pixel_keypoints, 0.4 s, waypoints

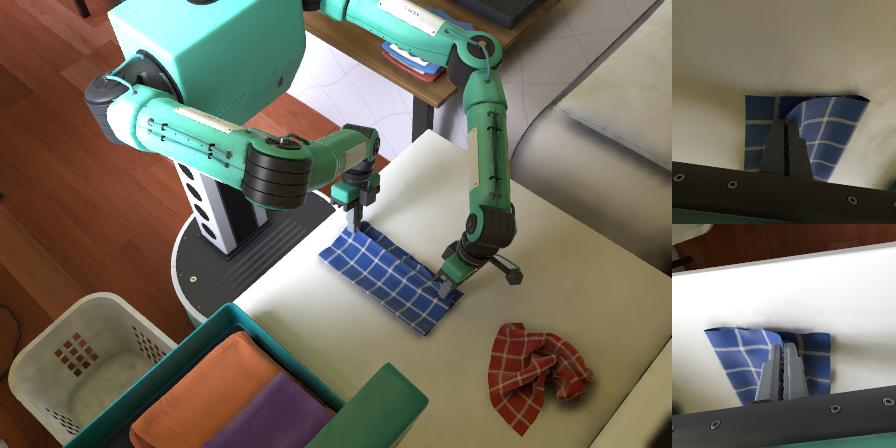R 40 4 1545, -2 82 57, 67 -41 61, 2. L 227 138 1437, -29 63 72, -67 40 -62, 2. Base. Camera 2059, -7 -57 -82

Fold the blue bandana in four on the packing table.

R508446491513507504517501500 L622564488605605503610599498 B500500500
